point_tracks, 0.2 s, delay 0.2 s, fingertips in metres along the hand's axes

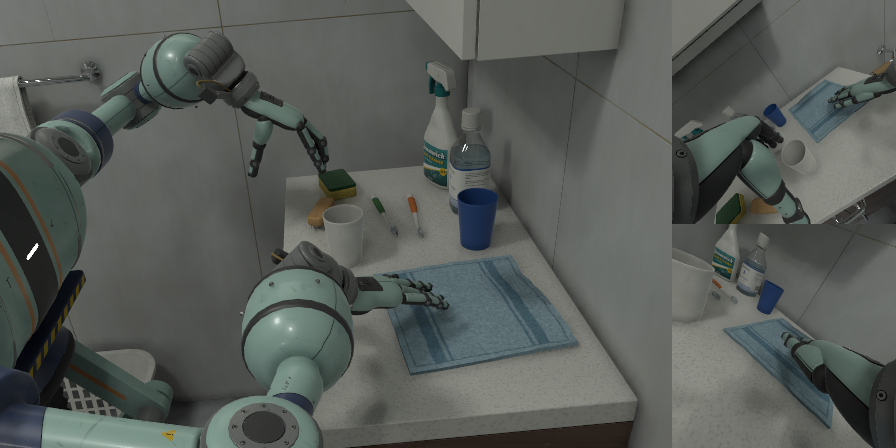R 68 163 929, 16 77 62, 88 -40 27, 29, tips 56 104 74, 27 145 95, 4 150 106, -18 144 97. L -83 -96 1035, 6 87 49, -100 8 -1, 96, tips 15 12 123, 21 -106 124, 4 -106 125, -13 -107 122. Camera 1479, -7 -87 -49
0: (369.5, 272.7, 0.855)
1: (365.3, 336.2, 0.922)
2: (392.5, 322.1, 0.935)
3 thumb: (0.056, 0.104, 0.074)
4 index: (0.027, 0.145, 0.095)
5 middle: (0.004, 0.150, 0.106)
6 ring: (-0.018, 0.144, 0.097)
10: (278.7, 99.1, 0.976)
11: (252.5, 169.7, 1.034)
12: (320.2, 164.4, 1.036)
13 thumb: (0.015, 0.012, 0.123)
14 index: (0.021, -0.106, 0.124)
15 middle: (0.004, -0.106, 0.125)
16 ring: (-0.013, -0.107, 0.122)

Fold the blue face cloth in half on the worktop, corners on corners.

0: (352.5, 303.6, 0.865)
1: (349.0, 364.4, 0.932)
2: (376.3, 350.2, 0.946)
5 middle: (0.005, 0.154, 0.102)
6 ring: (-0.018, 0.144, 0.098)
10: (279.0, 99.2, 0.976)
11: (252.7, 169.8, 1.034)
12: (320.4, 164.5, 1.036)
